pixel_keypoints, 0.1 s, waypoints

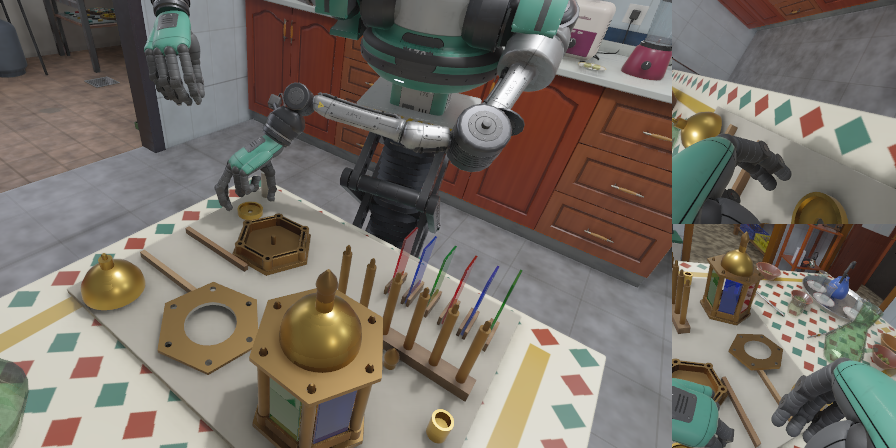R -252 -236 725, 15 84 52, 4 52 -85, 30, tips 15 24 124, 21 69 126, 4 69 125, -12 70 122, -28 72 109. L -176 -51 817, -5 86 50, 90 -18 39, 73, tips 15 -3 124, 24 -91 126, 6 -91 125, -10 -40 66, -22 -39 60. Base. Camera 515, 10 -80 -60

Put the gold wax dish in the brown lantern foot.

R337195499364299497357308503t500501500i500500500m500500500r500500500 L409383517431462512394470518t500492500i500504500m500506500r500500498l500500500 B500500500
